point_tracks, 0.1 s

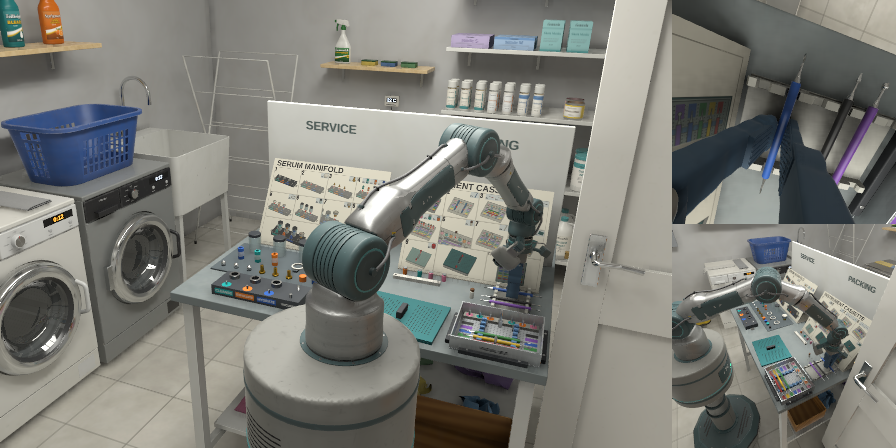R 501 196 1616, -3 94 33, -35 30 -89, 10. Base. Camera 786, 2 -93 -37
0: (517.3, 252.9, 1.577)
1: (511.9, 289.9, 1.630)
2: (511.1, 294.2, 1.603)
base: (0.000, 0.000, 0.000)

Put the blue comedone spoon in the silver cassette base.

0: (517.2, 252.9, 1.577)
1: (511.8, 290.1, 1.628)
2: (511.1, 294.0, 1.605)
